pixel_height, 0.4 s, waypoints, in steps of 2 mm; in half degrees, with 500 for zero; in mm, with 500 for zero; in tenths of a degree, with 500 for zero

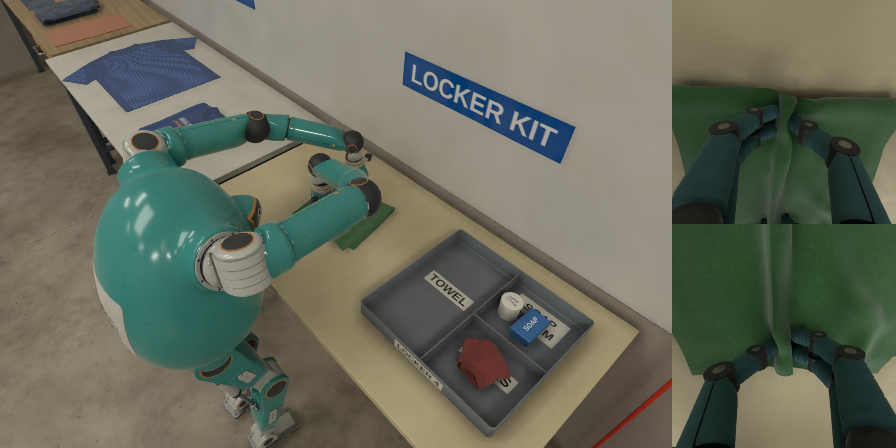R -71 1034 1022, 0 100 1, 76 0 -65, 14, tips 0 -15 146, 12 16 147, -12 15 147. L 48 1033 1151, 10 99 8, 75 -3 -66, 9, tips 0 13 146, 12 -13 148, -12 -15 147. Base. Camera 1856, -2 72 70, 100 3 0

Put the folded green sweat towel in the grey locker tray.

R321207443500502501486t500500500i500492499m500492499 L358180444500501500491t500469482i500523487m500521490 B500500500
